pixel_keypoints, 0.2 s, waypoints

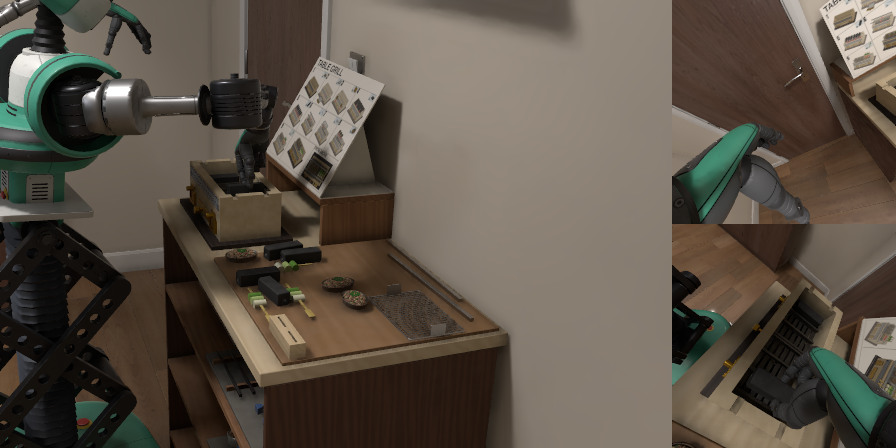R -212 -98 1901, 5 100 2, -38 0 92, 14, tips 15 27 124, 15 67 125, 7 45 63, -10 43 56, -22 41 51. L -588 -489 2236, -4 94 34, -84 15 -51, 96, tips 15 12 123, 21 -106 124, 4 -106 125, -13 -107 122, -28 -104 102. Base. Camera 1525, 5 -94 -34

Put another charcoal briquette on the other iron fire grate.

R408378504412452507410452500t501513496i502486496m500500500r500500500l501499501 L290175500272242500312239500 B500500500
